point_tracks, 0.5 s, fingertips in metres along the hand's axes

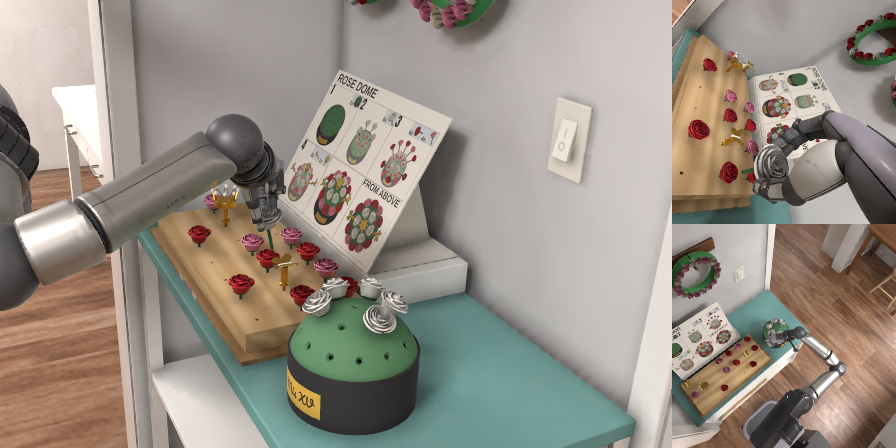R -101 -18 1105, 10 78 62, 15 -62 77, 35, tips 13 12 105, 20 59 106, 5 60 106, -8 36 47. Base. Camera 1503, 3 -92 -39
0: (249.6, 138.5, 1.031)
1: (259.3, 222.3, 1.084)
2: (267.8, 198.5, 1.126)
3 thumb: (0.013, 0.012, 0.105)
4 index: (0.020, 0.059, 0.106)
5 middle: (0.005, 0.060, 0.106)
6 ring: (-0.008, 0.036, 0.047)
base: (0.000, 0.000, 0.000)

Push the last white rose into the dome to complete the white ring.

0: (300.5, 189.4, 0.900)
1: (311.6, 272.6, 0.968)
2: (320.3, 249.7, 0.995)
3 thumb: (0.013, 0.024, 0.103)
4 index: (0.020, 0.054, 0.105)
5 middle: (0.005, 0.054, 0.104)
